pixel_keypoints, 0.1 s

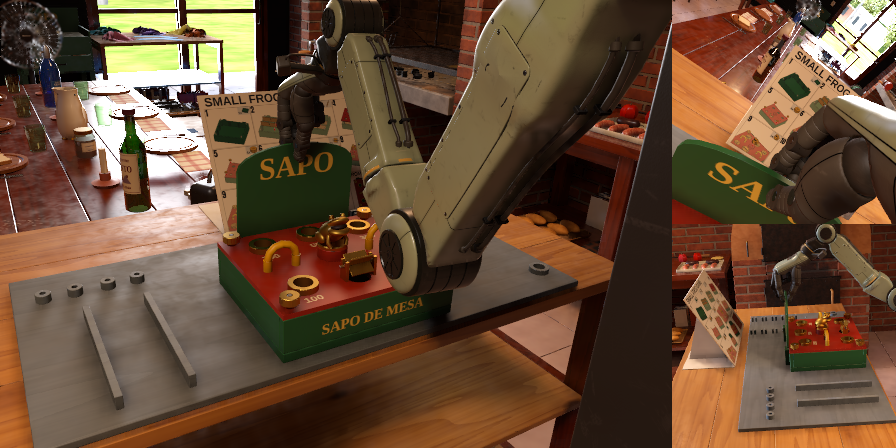R -66 -128 1024, -8 88 47, -44 -46 77, 0, tips 20 45 149, 32 63 150, 8 65 150, -14 51 67. Base. Camera 522, 3 -92 -39

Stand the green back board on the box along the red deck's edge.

R465284502462390504458386500t504523492i496488495m499491496r500500500 B500500500
